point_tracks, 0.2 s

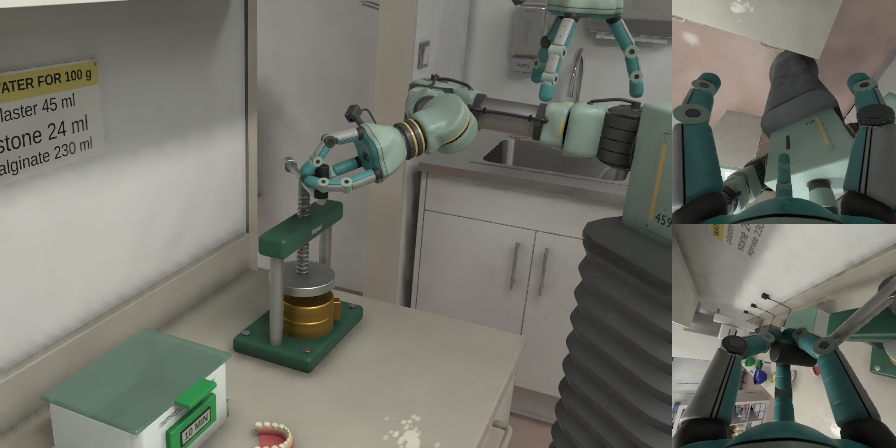R -36 -70 1075, -90 37 -24, 23 86 44, 0, tips 0 -11 146, 7 2 147, -6 2 147. L 324 -191 981, -3 93 36, -33 -35 88, 142, tips 0 82 147, 71 -41 147, -71 -41 147. Camera 643, 4 -93 -36
0: (381.6, 148.5, 1.104)
1: (309.1, 169.9, 1.071)
2: (312.4, 182.0, 1.080)
3: (0.000, -0.011, 0.146)
4: (0.007, 0.002, 0.147)
5: (-0.006, 0.002, 0.147)
10: (586.0, -9.1, 0.939)
11: (537.6, 73.4, 1.052)
12: (612.0, 94.4, 0.910)
13: (0.000, 0.082, 0.147)
14: (0.071, -0.041, 0.147)
15: (-0.071, -0.041, 0.147)

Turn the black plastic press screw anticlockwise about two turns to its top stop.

0: (405.1, 138.5, 1.163)
1: (336.9, 158.6, 1.130)
2: (339.9, 170.0, 1.139)
3: (0.000, 0.005, 0.138)
4: (-0.012, -0.008, 0.133)
5: (0.013, -0.007, 0.134)
10: (588.0, -9.3, 0.937)
11: (539.3, 73.2, 1.051)
12: (614.1, 94.4, 0.909)
